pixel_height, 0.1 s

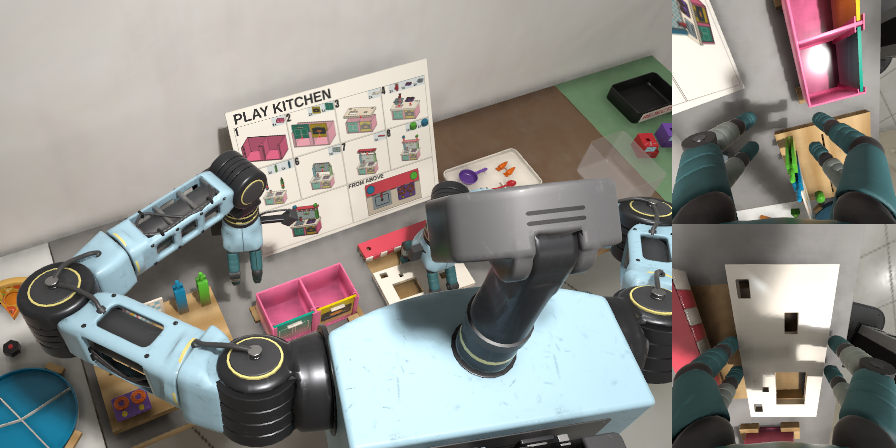R 253 1083 693, 0 100 0, 40 0 -92, 92, tips 19 -54 131, 19 54 131, -19 54 131, -19 -54 131. L -89 984 651, 1 100 2, 16 1 -99, 57, tips 19 37 131, 19 -37 131, -19 -37 131, -19 37 131. Base. Camera 1109, 6 80 60, 100 -7 0

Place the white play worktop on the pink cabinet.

R425276026500500500481t500505500i500495500m500495500r500505500 L217241112500515501501t500500500r500500500 B500500500
